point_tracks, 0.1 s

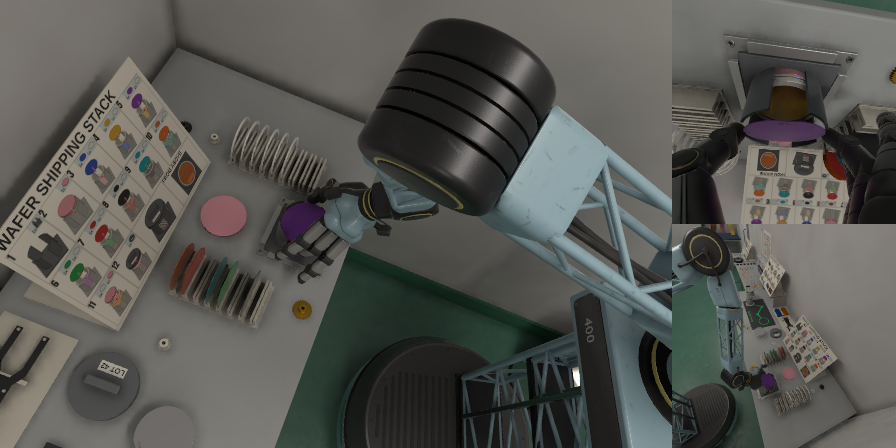R -60 -4 1036, -69 17 71, -26 85 -46, 97, tips 0 -61 176, 30 114 165, 0 59 178, -30 92 177. Camera 1008, 19 -43 -88
0: (346.6, 210.1, 0.951)
1: (314.0, 198.0, 1.063)
2: (298.2, 245.3, 1.009)
3: (0.000, -0.061, 0.176)
4: (0.030, 0.114, 0.165)
5: (0.000, 0.059, 0.178)
6: (-0.030, 0.092, 0.177)

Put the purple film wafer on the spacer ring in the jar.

0: (346.7, 216.0, 0.972)
1: (311.7, 205.0, 1.077)
2: (298.0, 245.7, 1.030)
3: (0.000, -0.059, 0.176)
5: (0.000, 0.057, 0.178)
